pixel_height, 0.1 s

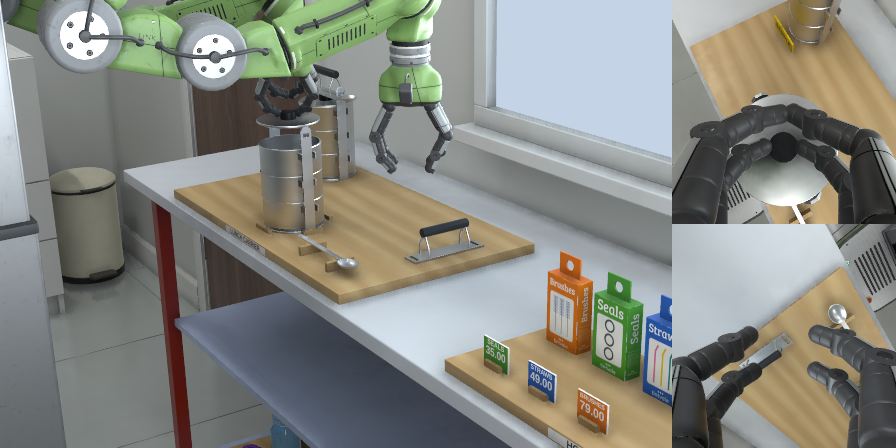R 95 470 1624, 0 100 1, -99 -1 12, 41, tips 19 -29 146, 18 29 146, -18 29 146, -18 -29 146. L -101 440 1915, -1 83 56, 100 2 0, 0, tips 19 7 141, 18 -3 140, -18 -18 146, -18 18 146. Base. Camera 678, -1 33 94, 100 4 0

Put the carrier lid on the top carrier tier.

R410160208500500500501t500500499i500500500m500500500r500500500 L287112219500500500500t500504502i500495502m500514495r500486495
